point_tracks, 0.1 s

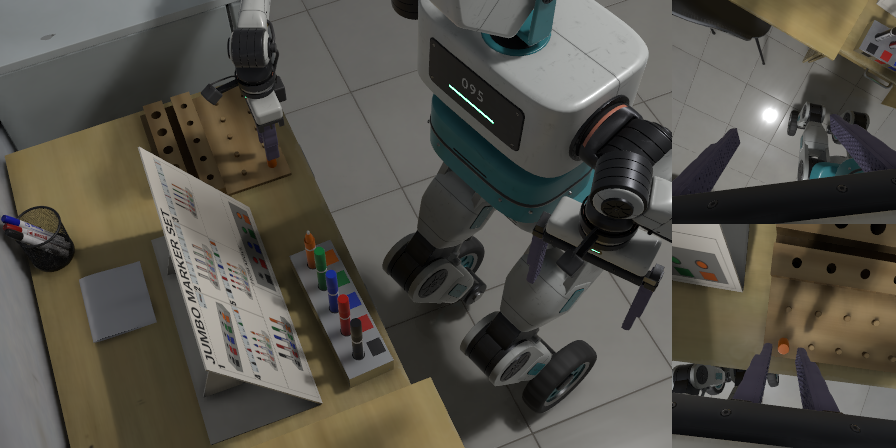R -127 -150 1694, 6 54 84, -36 -77 52, 34. L 333 97 1219, 6 54 84, -84 -43 33, 128. Base. Camera 1398, -6 -54 -84
0: (259.7, 102.0, 1.594)
1: (272.2, 154.1, 1.680)
2: (263.2, 133.4, 1.708)
10: (596.9, 248.1, 1.118)
11: (530.5, 269.8, 1.243)
12: (632.0, 319.3, 1.194)
base: (0.000, 0.000, 0.000)

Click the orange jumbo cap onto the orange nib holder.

0: (260.8, 106.3, 1.603)
1: (273.2, 157.9, 1.690)
2: (264.2, 137.2, 1.718)
